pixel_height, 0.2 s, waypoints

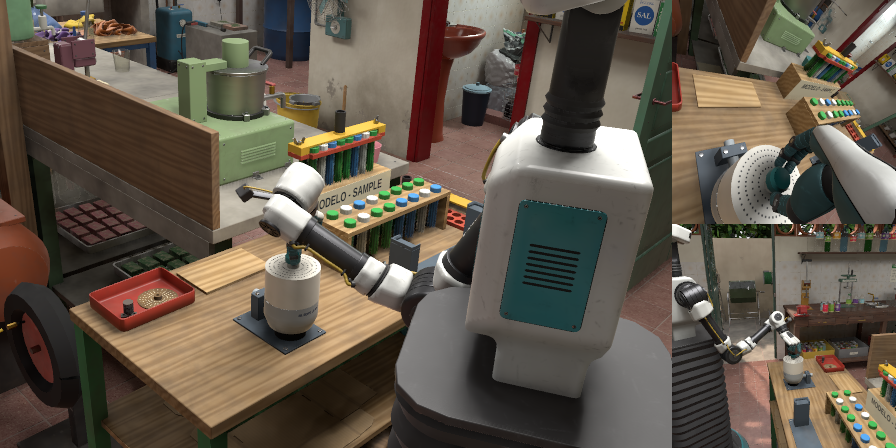R -46 688 1280, 0 100 1, 4 -1 100, 27, tips 11 25 124, 24 67 125, 6 67 125, -10 43 56, -22 42 51. Base. Camera 881, 3 43 90, 100 -6 0

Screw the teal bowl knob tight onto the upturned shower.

R292248206500500500514t502493500i500507500m501508500r500498504l500500502 B500500500
